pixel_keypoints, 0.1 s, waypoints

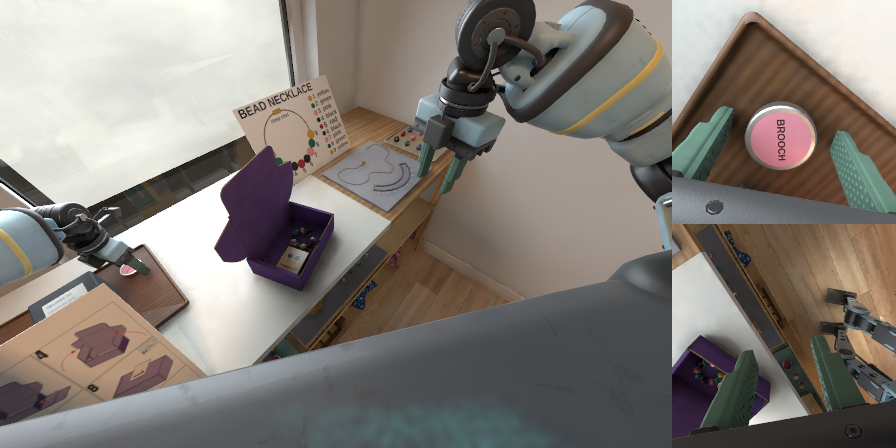R 174 -82 425, 1 66 75, 54 63 -56, 43. L -564 116 665, 3 59 81, 96 22 -19, 79. Base. Head -13 49. Camera 1421, 0 -65 -76

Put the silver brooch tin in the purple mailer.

R622326498 L260527500304565506287558494 B500499500 E499498
